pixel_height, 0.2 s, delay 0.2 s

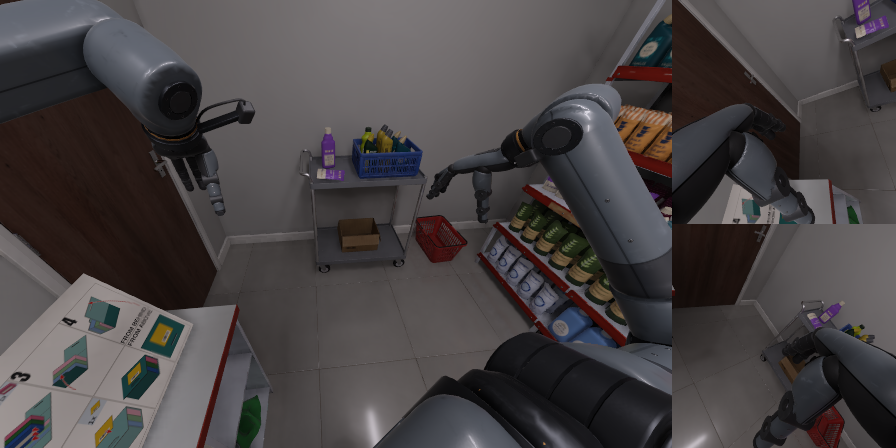R 265 267 416, 0 100 -1, -55 1 84, 96, tips 17 -13 122, 29 106 123, 6 107 125, -18 107 121. L -237 219 376, 0 100 -1, 55 -1 -84, 96, tips 17 13 122, 29 -106 123, 6 -107 125, -18 -107 121. Base. Head -33 38. Camera 680, 0 61 79, 100 0 0

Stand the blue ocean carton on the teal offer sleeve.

R456203415501500500500 L210194463501500500500 B498500503
